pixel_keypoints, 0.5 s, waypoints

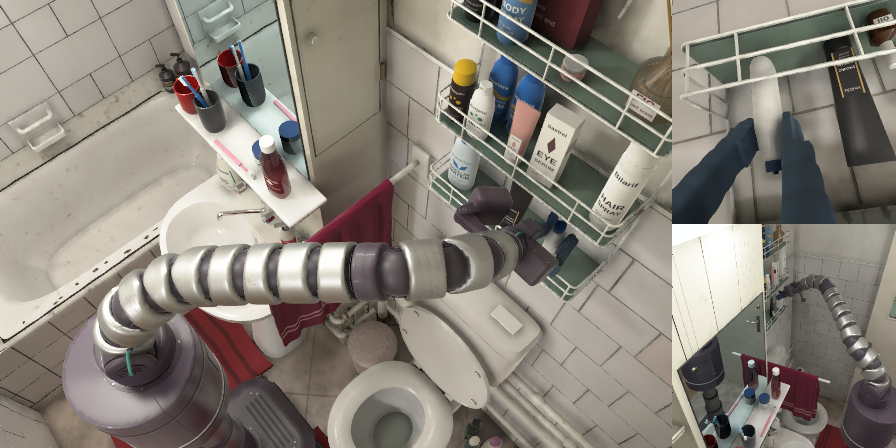R 407 10 1119, 67 -16 73, -62 -67 42, 29. Camera 1269, -7 -51 -86

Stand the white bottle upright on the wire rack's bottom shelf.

R691520513718515523710505512
